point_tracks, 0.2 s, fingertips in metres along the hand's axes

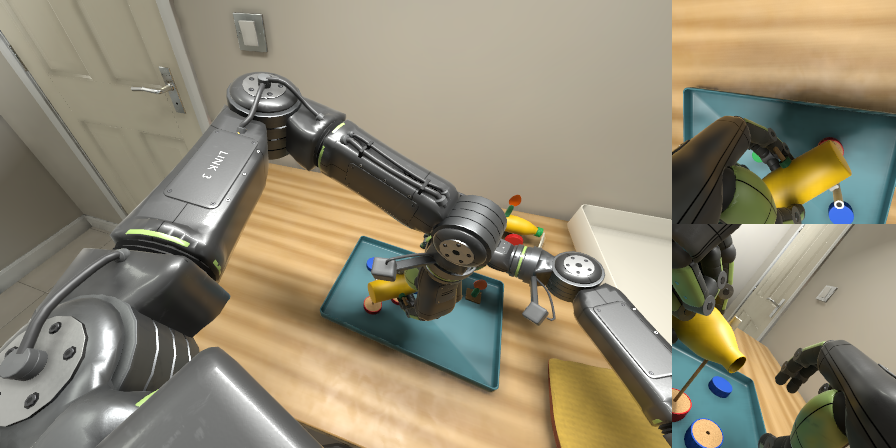R 213 65 596, -50 27 82, -61 -78 -12, 50, tips 15 14 124, 24 79 125, 6 79 125, -10 40 66, -21 39 60. L 124 112 517, -21 0 98, -26 -96 -6, 36, tips 13 -21 124, 23 -71 125, 6 -72 125, -10 -43 56, -22 -42 51. Base. Camera 1349, 0 -72 -70
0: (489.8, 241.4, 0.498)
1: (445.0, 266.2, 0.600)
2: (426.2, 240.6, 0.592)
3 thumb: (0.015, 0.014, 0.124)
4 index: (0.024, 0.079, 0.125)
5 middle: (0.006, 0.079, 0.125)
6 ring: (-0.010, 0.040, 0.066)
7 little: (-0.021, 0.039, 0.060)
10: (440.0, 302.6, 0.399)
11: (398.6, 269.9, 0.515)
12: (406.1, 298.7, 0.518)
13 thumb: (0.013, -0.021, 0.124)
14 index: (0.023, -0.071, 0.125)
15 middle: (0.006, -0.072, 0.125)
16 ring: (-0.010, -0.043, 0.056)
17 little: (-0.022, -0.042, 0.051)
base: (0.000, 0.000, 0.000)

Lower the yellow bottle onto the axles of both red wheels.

0: (489.8, 241.3, 0.498)
1: (445.1, 266.1, 0.600)
2: (426.2, 240.5, 0.592)
10: (439.2, 304.1, 0.403)
11: (399.2, 275.3, 0.519)
12: (404.9, 296.3, 0.522)
13 thumb: (0.016, -0.042, 0.119)
14 index: (0.022, -0.061, 0.123)
15 middle: (0.005, -0.062, 0.122)
